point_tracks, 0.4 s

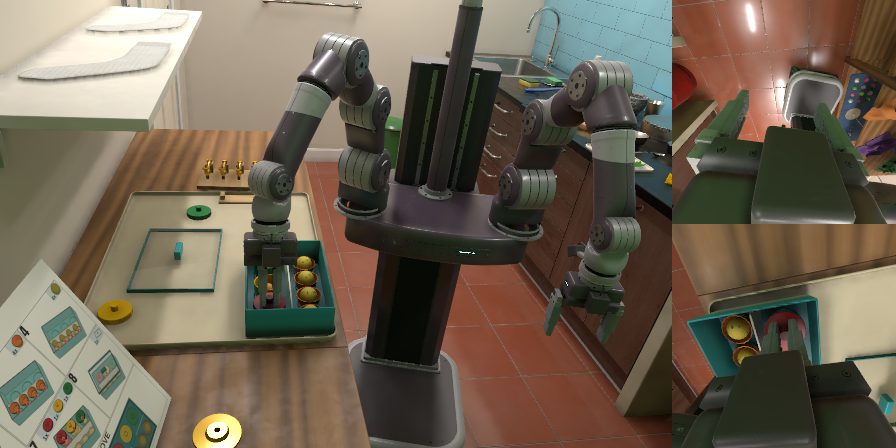R -125 138 972, -5 96 29, -99 0 -17, 14. L 473 211 1022, -8 86 50, -99 -13 7, 94. Base. Camera 681, 8 -86 -50
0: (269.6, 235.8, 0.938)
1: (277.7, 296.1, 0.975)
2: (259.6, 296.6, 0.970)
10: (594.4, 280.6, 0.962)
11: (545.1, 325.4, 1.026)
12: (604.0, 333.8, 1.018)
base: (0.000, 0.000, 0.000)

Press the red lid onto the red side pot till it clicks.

0: (269.2, 238.1, 0.940)
1: (275.8, 298.2, 0.977)
2: (260.7, 298.6, 0.972)
10: (594.4, 280.6, 0.962)
11: (545.1, 325.4, 1.026)
12: (604.0, 333.7, 1.018)
